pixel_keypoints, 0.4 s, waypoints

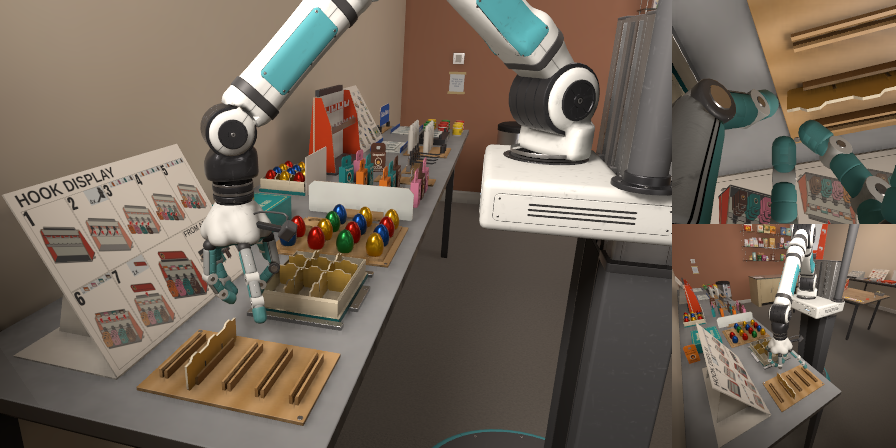R -148 105 844, 2 94 33, -100 4 -6, 23, tips 0 -20 147, 112 -36 129, 11 15 146, -11 15 146, -112 -36 129. Base. Camera 467, 1 -95 -32

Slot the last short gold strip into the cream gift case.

R369523430386640424364635440t500500500i499500500m500500500r500500500l501500500 B500500500
